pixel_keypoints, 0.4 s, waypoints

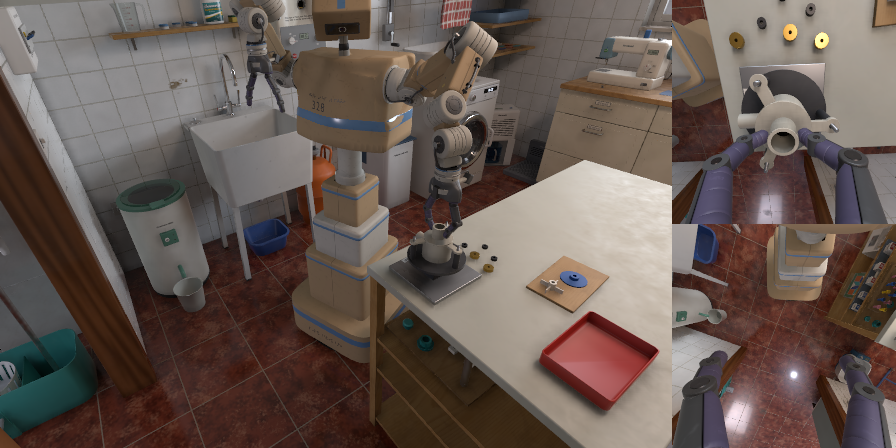R -225 -379 1178, 5 83 55, 80 30 -52, 126, tips 0 -74 146, 0 74 147. L 269 13 960, 4 84 55, 55 44 -71, 31, tips 0 23 146, 0 -25 147. Base. Camera 702, -5 -84 -55

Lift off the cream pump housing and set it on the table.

R423261500413317500445326500 L607437493607504501598496487t500477491i500533486 B500500500
